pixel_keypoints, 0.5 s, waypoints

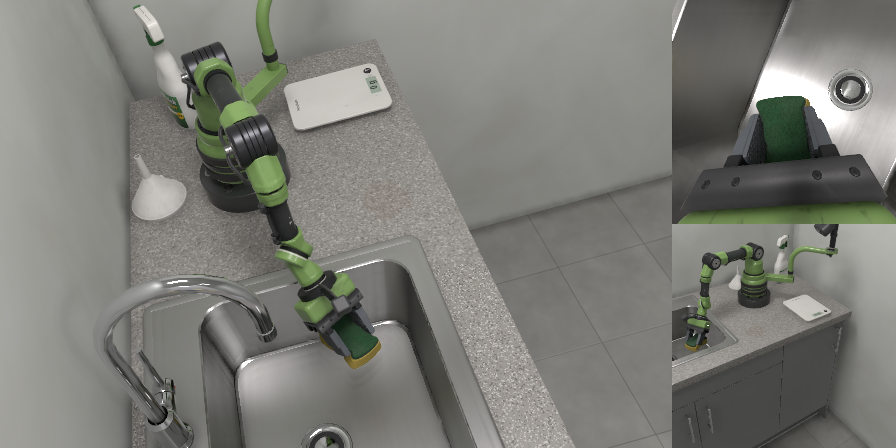R 28 190 1110, 54 81 24, -72 59 -37, 47. Camera 1828, -15 -66 -74

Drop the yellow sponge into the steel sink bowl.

R478603513529667511503703514
